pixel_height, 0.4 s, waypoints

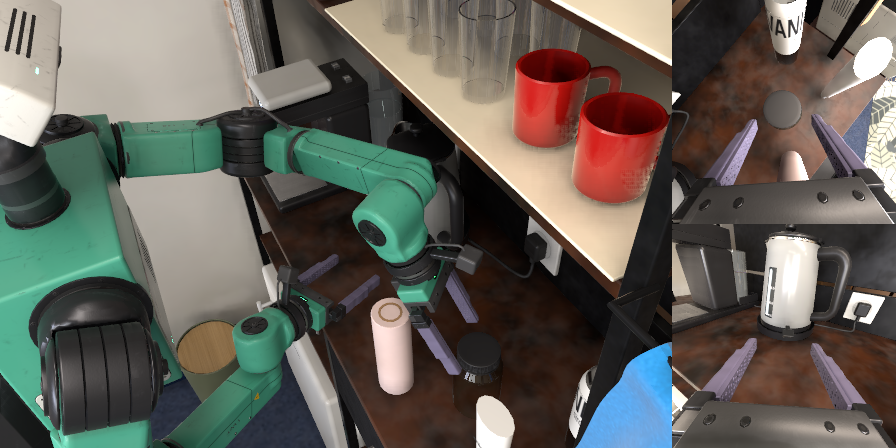R -64 796 736, 62 21 76, 77 0 -63, 80. L 90 719 522, 38 91 -17, -40 0 -92, 80. Camera 864, -8 68 73, 99 12 0

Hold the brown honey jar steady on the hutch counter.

R352271068500500500500 L475363095
